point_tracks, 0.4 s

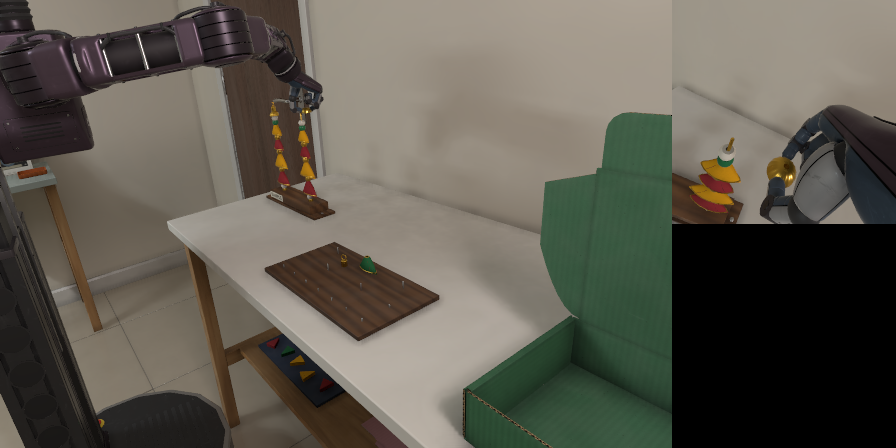R -74 -278 1171, -4 82 57, 88 -25 41, 12, tips 14 22 91, 14 55 92, 5 38 53, -9 35 47, -18 35 43. Base. Camera 458, -9 -92 -38
0: (305.5, 63.1, 1.102)
1: (299.6, 112.8, 1.164)
2: (311.0, 110.9, 1.177)
3: (0.014, 0.022, 0.091)
4: (0.014, 0.055, 0.092)
5: (0.005, 0.038, 0.053)
6: (-0.009, 0.035, 0.047)
7: (-0.018, 0.035, 0.043)
base: (0.000, 0.000, 0.000)

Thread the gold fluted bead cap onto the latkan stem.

0: (305.2, 59.7, 1.146)
1: (300.9, 107.6, 1.209)
2: (307.5, 106.3, 1.219)
3: (0.015, 0.028, 0.089)
4: (0.017, 0.047, 0.089)
6: (-0.009, 0.036, 0.047)
7: (-0.018, 0.034, 0.043)
